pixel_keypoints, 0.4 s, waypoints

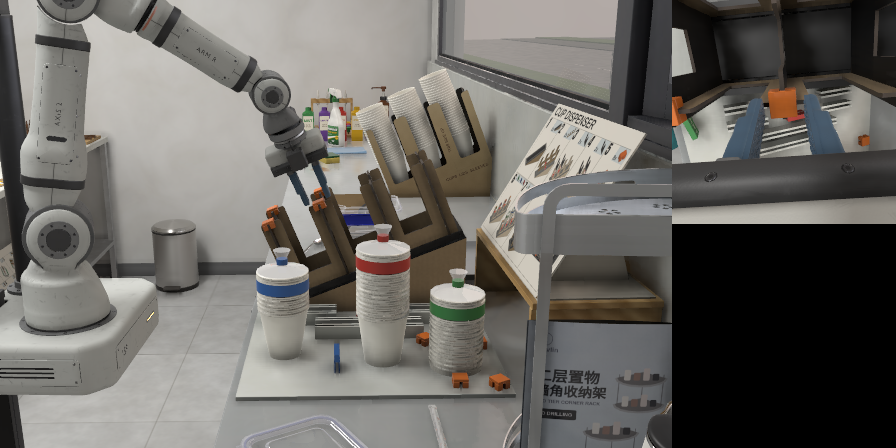R -40 -58 1446, 36 82 45, 93 -36 -10, 33. Camera 573, -1 -96 -26

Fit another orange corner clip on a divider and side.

R465356459475448460501432460
